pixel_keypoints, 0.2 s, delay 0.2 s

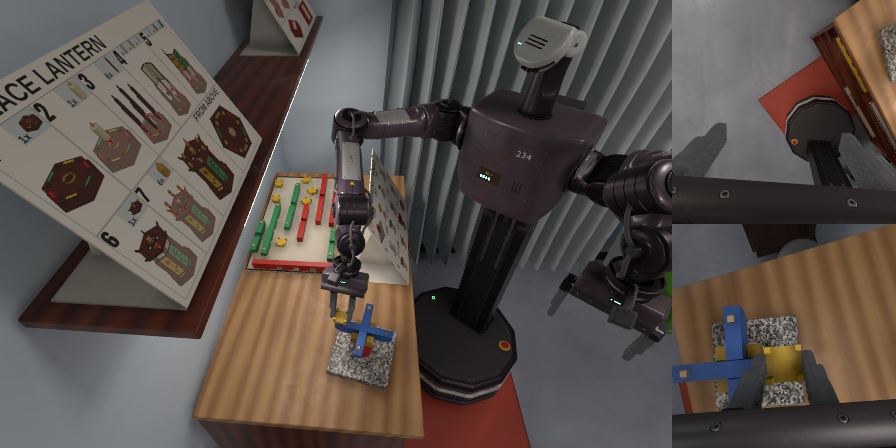R 14 233 936, -9 94 34, -96 -17 23, 34. L 434 180 620, 3 72 69, -71 -47 52, 110. Base. Camera 1806, -3 -72 -69

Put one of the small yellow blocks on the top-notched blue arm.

R525600448523664454516662446 L787592500712622500794692500 B500500500
